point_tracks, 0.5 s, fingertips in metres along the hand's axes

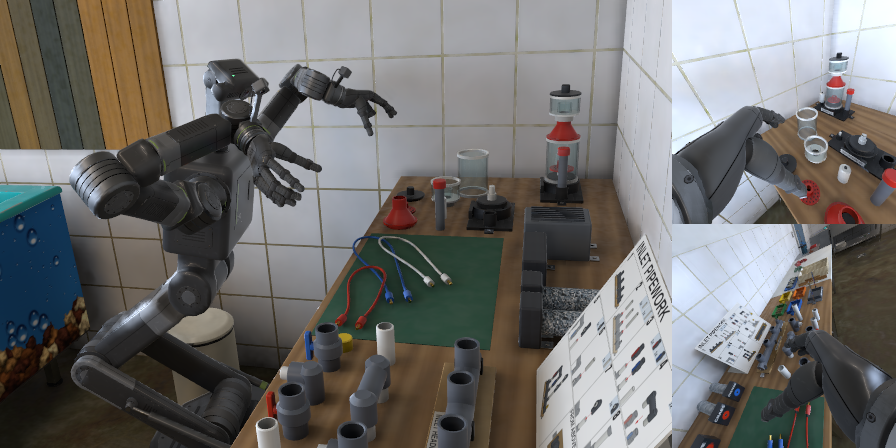R -55 -87 1272, 88 47 -5, -27 42 -87, 96, tips 15 -12 123, 21 106 124, 4 106 125, -13 107 122, -28 104 102. L 127 -288 1891, 61 78 14, -56 55 -62, 96, tips 15 12 123, 24 -105 124, 6 -106 125, -10 -40 66, -22 -39 60. Base. Camera 669, -7 -93 -35
0: (250.7, 148.0, 1.278)
1: (315.0, 166.8, 1.323)
2: (296.1, 188.8, 1.222)
3 thumb: (0.015, -0.012, 0.123)
4 index: (0.021, 0.106, 0.124)
5 middle: (0.004, 0.106, 0.125)
6 ring: (-0.013, 0.107, 0.122)
7 little: (-0.028, 0.104, 0.102)
10: (354.2, 86.9, 1.874)
11: (369.1, 130.8, 1.855)
12: (390.5, 111.9, 1.927)
13 thumb: (0.015, 0.012, 0.123)
14 index: (0.024, -0.105, 0.124)
15 middle: (0.006, -0.106, 0.125)
16 ring: (-0.010, -0.040, 0.066)
17 little: (-0.022, -0.039, 0.060)
base: (0.000, 0.000, 0.000)

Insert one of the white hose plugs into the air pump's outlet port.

0: (252.0, 149.3, 1.276)
1: (316.3, 168.1, 1.320)
2: (297.6, 190.4, 1.220)
10: (355.2, 87.2, 1.871)
11: (370.1, 131.2, 1.853)
12: (391.4, 112.3, 1.924)
15 middle: (0.005, -0.106, 0.125)
16 ring: (-0.010, -0.040, 0.067)
17 little: (-0.021, -0.039, 0.060)
base: (0.082, -0.078, -0.269)
